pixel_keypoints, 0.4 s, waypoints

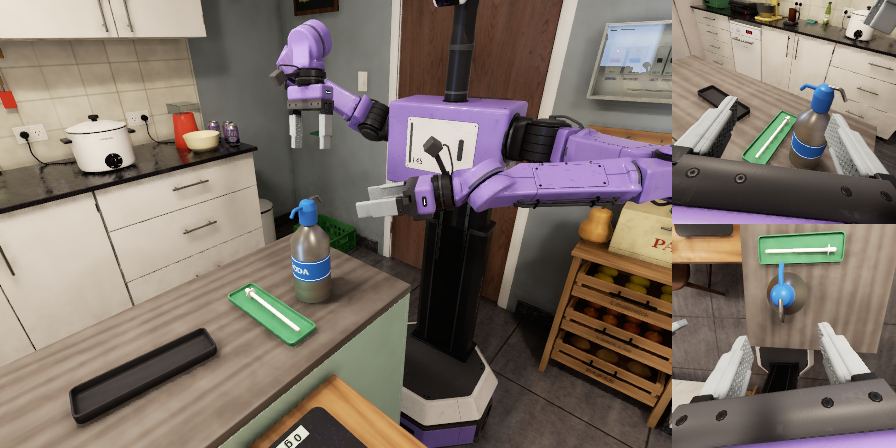R -58 -184 814, -1 97 24, -83 -14 54, 70. L 65 -44 689, -93 10 35, 29 -36 89, 94. Base. Camera 588, -3 -89 -45

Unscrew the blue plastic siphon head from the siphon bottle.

R465358464483444491456432500 L547556619519514626486544681 B500500500
